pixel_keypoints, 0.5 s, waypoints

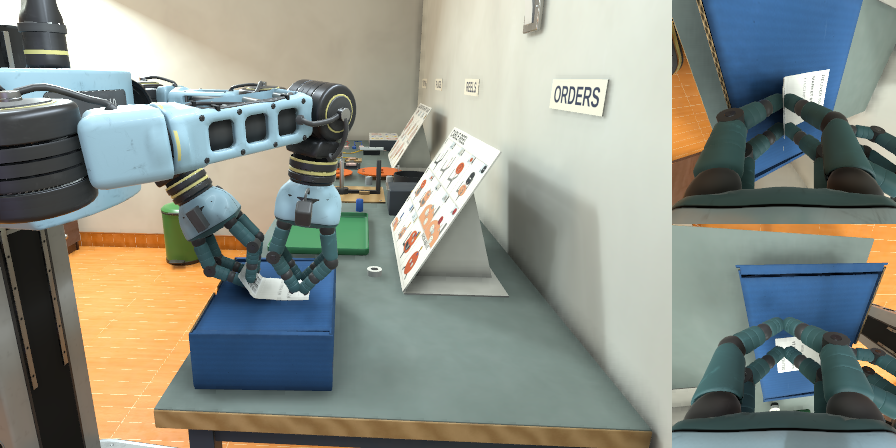R -47 72 634, -12 95 29, -99 -13 -1, 0, tips 19 -7 130, 19 6 130, -19 7 130, -19 -6 130. L -129 71 697, 50 83 25, 87 -47 -17, 0, tips 19 5 130, 19 -6 129, -19 -5 130, -19 6 130. Base. Camera 379, 1 -96 -29

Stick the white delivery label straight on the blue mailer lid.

R469474585466594582452591581t500503499i500497499m500496499r500503499 L364471501416569501405577501t500495498i500506498m500507497r500491495 B500500500
